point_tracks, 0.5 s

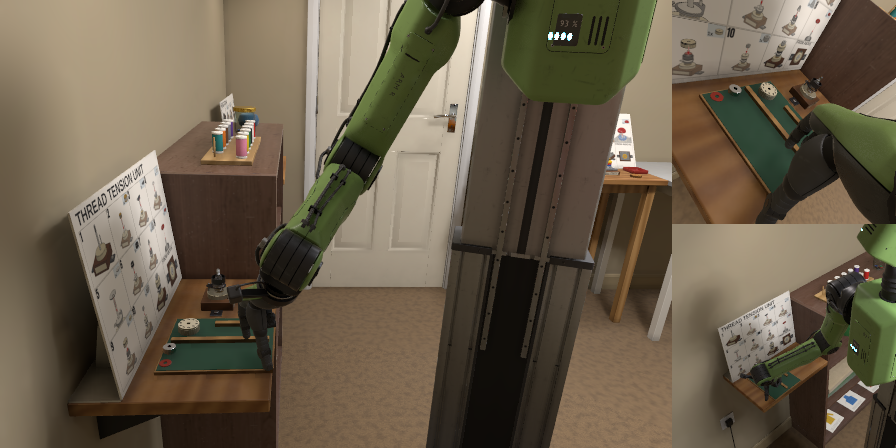R -133 201 807, -4 94 34, -49 -31 82, 59, tips 15 -6 124, 15 92 125, 6 44 74, -10 40 66. Base. Camera 516, 4 -94 -34
0: (253.9, 279.0, 0.766)
1: (263.6, 357.0, 0.774)
2: (246.8, 332.5, 0.839)
3: (0.015, -0.006, 0.124)
4: (0.015, 0.092, 0.125)
5: (0.006, 0.044, 0.074)
6: (-0.010, 0.040, 0.066)
base: (0.000, 0.000, 0.000)

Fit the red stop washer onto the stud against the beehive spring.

0: (187.2, 281.2, 0.766)
1: (197.7, 353.3, 0.791)
2: (182.0, 337.1, 0.828)
3: (0.015, 0.009, 0.118)
4: (0.017, 0.069, 0.108)
6: (-0.010, 0.040, 0.065)
base: (0.000, 0.000, 0.001)
